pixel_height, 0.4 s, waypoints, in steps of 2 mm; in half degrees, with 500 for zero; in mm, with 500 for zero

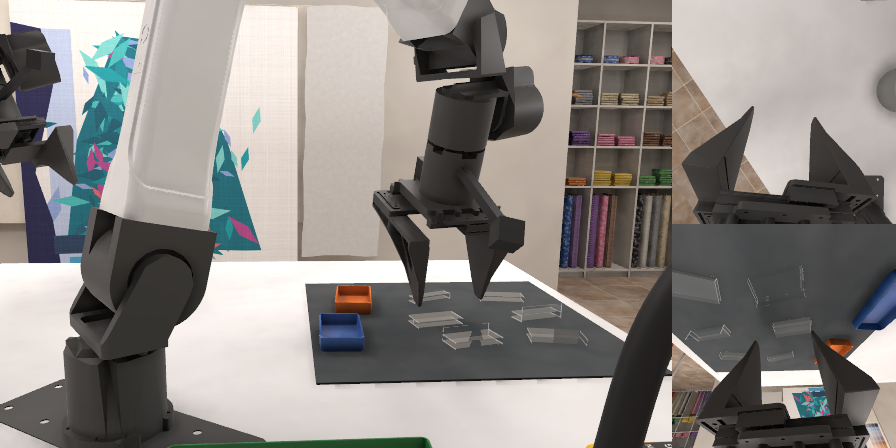R 119 162 576, -8 95 31, -95 2 -32, 68. L -359 65 705, 45 87 -22, -62 12 -77, 75. Camera 1109, 0 16 99, 100 -1 0

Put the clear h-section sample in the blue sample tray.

R436307464501506504501
